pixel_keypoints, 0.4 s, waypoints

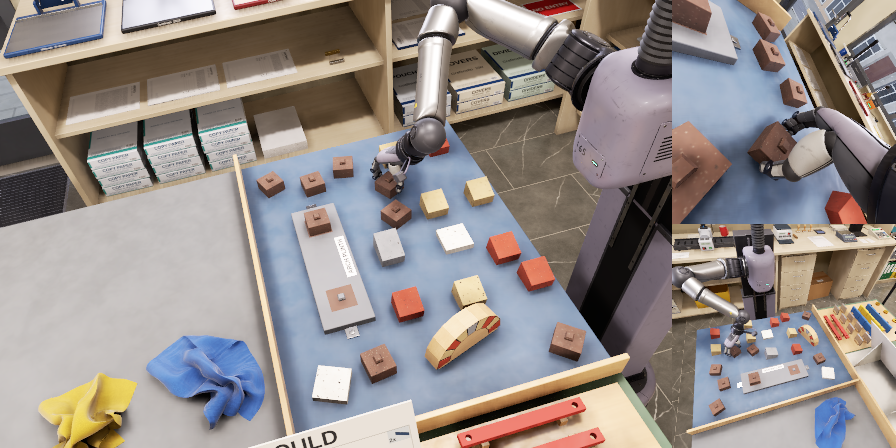R 121 -95 1233, 9 67 73, -70 -48 53, 43, tips 13 11 104, 20 66 105, 6 66 105, -8 34 51. Base. Camera 868, -10 -68 -73

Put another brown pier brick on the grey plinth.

R550368490560437494543425488t502522496i499489498m499490497r500501497 B500500500
